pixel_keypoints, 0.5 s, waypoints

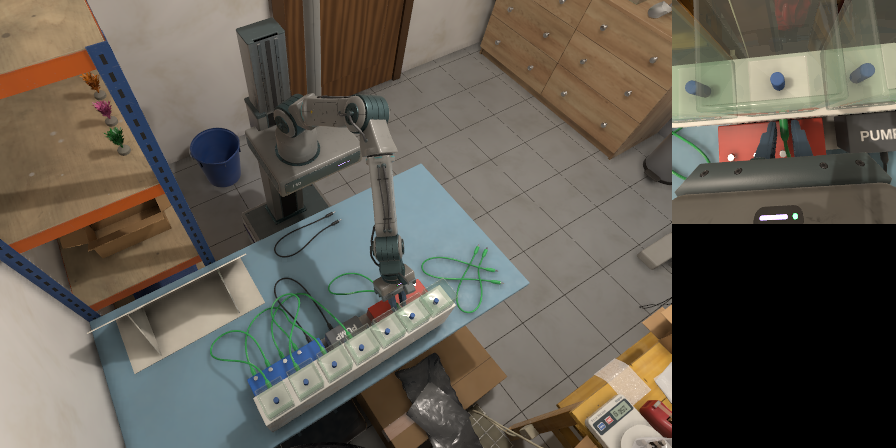R 182 237 1214, 21 79 58, -85 43 -29, 20. Base. Camera 1266, 2 -53 -84

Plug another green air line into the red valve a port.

R559555496570594498559605497 B500500500
